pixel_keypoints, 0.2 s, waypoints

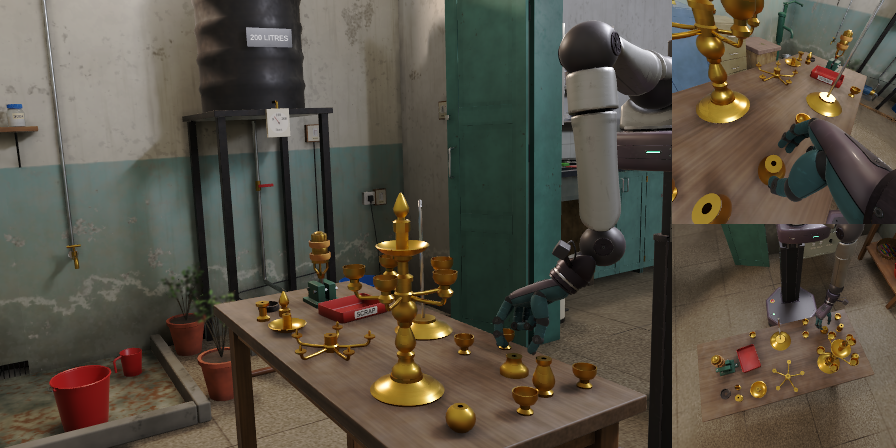R 340 223 1117, -25 96 -15, -71 -7 70, 44, tips 15 18 125, 24 77 125, 6 77 125, -10 40 66, -21 39 60. Base. Camera 462, -5 -99 -15

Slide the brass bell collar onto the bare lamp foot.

R690597498691697499663686496t500504500i500497500m500497500r500500500l500500500
